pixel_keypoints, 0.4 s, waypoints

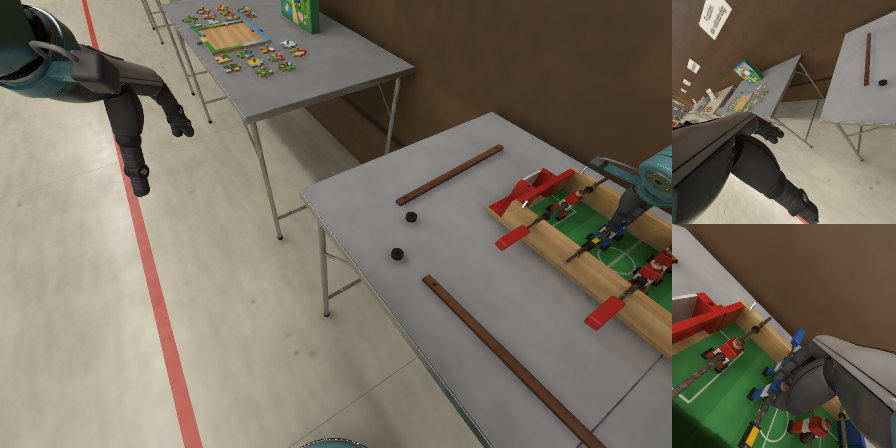R 564 -7 605, 3 65 76, 85 -42 32, 13, tips 15 31 124, 21 59 125, 4 59 126. L -214 -87 375, 0 65 76, -8 76 -65, 96, tips 15 12 123, 21 -106 124, 4 -106 125. Base. Camera 554, 0 -63 -77

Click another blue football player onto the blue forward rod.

R819435524770504524776498517t503525491i499485494m500491496 B500500500
